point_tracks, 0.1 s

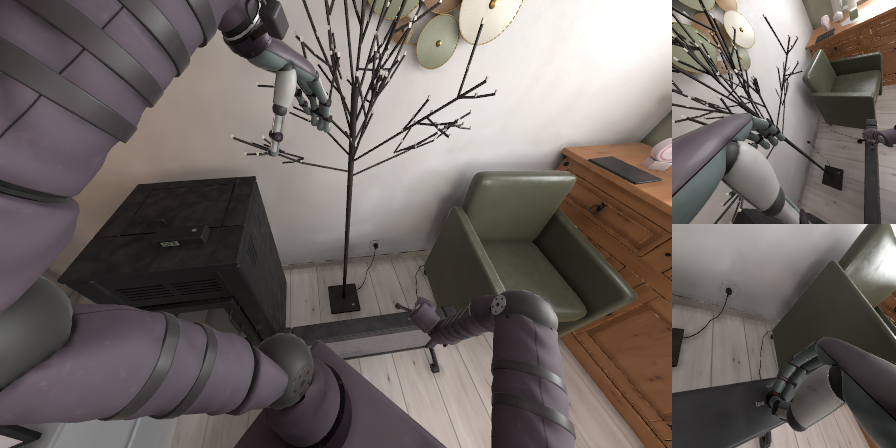R 351 407 995, 1 71 70, 55 -59 59, 3, tips 16 33 139, 22 51 140, 4 50 141, -13 44 136, -27 47 121. L -65 -162 414, 0 71 71, -61 56 -56, 114, tips 15 24 137, 21 -109 141, 4 -109 141, -13 -110 136, -28 -111 118. Camera 1479, 0 -71 -71
0: (421.0, 302.1, 0.911)
1: (413.2, 316.7, 0.988)
2: (414.9, 312.5, 1.001)
3: (0.016, 0.033, 0.139)
4: (0.022, 0.051, 0.140)
5: (0.004, 0.050, 0.141)
6: (-0.013, 0.044, 0.136)
7: (-0.027, 0.047, 0.121)
10: (291.2, 55.1, 0.329)
11: (272.2, 149.1, 0.376)
12: (323.1, 124.1, 0.452)
13: (0.015, 0.024, 0.137)
14: (0.021, -0.109, 0.141)
15: (0.004, -0.109, 0.141)
16: (-0.013, -0.110, 0.136)
17: (-0.028, -0.111, 0.118)

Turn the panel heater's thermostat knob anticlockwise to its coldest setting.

0: (421.0, 303.5, 0.911)
1: (413.3, 318.1, 0.988)
2: (414.2, 314.0, 1.001)
3: (0.017, 0.050, 0.133)
4: (0.020, 0.040, 0.136)
5: (0.005, 0.044, 0.137)
7: (-0.027, 0.048, 0.121)
10: (290.9, 55.6, 0.330)
11: (272.0, 149.4, 0.377)
12: (322.9, 124.4, 0.452)
